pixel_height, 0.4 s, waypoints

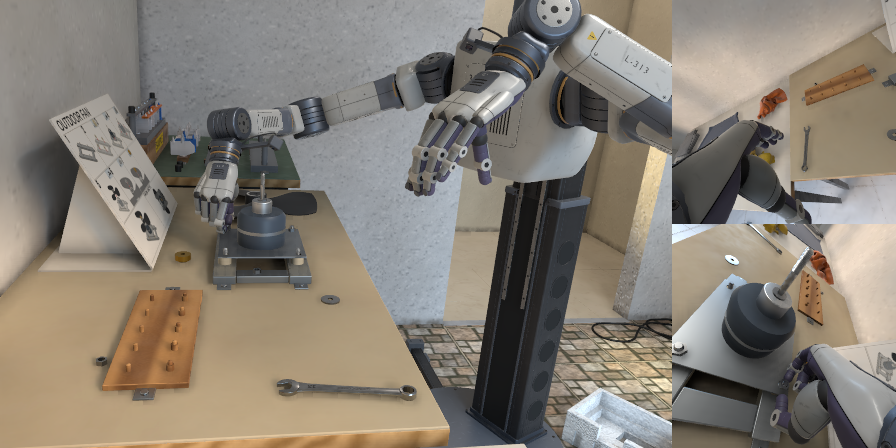R -203 383 1108, 1 100 7, -8 7 -99, 8, tips 17 31 106, 18 65 108, 7 44 74, -10 41 66, -21 39 60. L 156 157 705, 0 100 0, 85 0 52, 96, tips 15 12 123, 21 -106 124, 4 -106 125, -13 -107 122, -28 -104 102. Base. Camera 414, 2 31 95, 100 -6 0

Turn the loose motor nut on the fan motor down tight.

R219231031487500501499t500500500i499498500m500500500r500500500l500500500 L451177258500500500500 B500500500
